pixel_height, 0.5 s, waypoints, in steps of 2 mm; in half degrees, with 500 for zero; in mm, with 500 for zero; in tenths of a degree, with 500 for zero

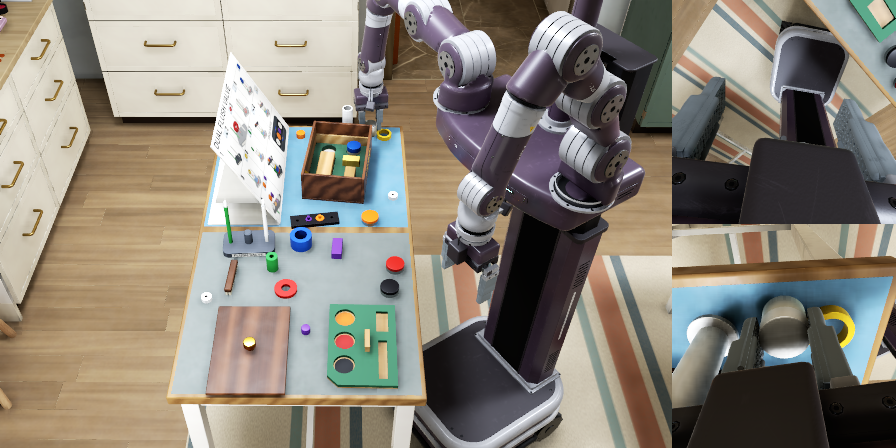R 97 1339 1767, 1 100 0, 99 -1 13, 39. L 246 1073 930, 0 100 0, -54 0 84, 94. Base. Camera 2190, 0 70 71, 100 0 0

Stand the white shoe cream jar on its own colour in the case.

R370107457500502500494 L465277559 B500500500
